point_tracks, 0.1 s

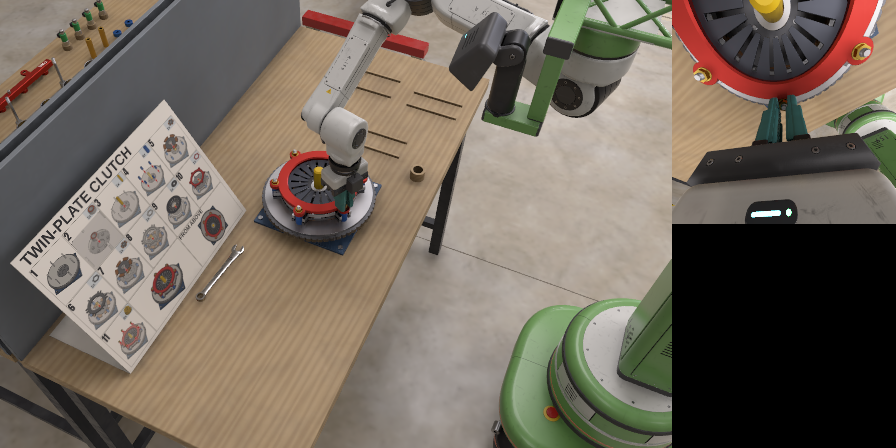R 18 -50 1491, 0 62 79, 79 -48 38, 12. Base. Camera 1250, 0 -62 -79
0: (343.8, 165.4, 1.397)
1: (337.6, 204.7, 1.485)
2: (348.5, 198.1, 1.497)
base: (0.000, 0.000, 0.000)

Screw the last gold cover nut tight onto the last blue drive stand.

0: (343.7, 165.2, 1.398)
1: (333.7, 202.3, 1.490)
2: (352.2, 199.9, 1.494)
